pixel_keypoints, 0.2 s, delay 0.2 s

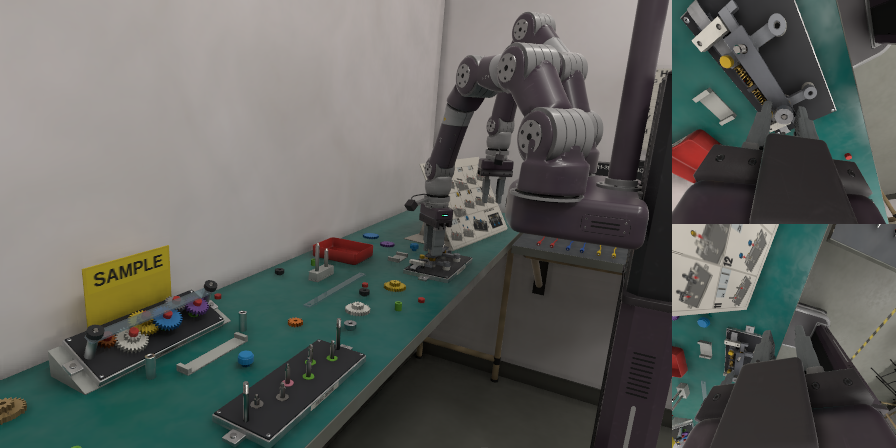R 485 -78 1513, -4 97 25, 100 5 -4, 31. L 269 70 1351, -3 97 25, 31 24 -92, 35. Base. Camera 450, 4 -97 -24

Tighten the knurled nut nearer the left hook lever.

R658404500 L599473500605537513585534487 B500500500
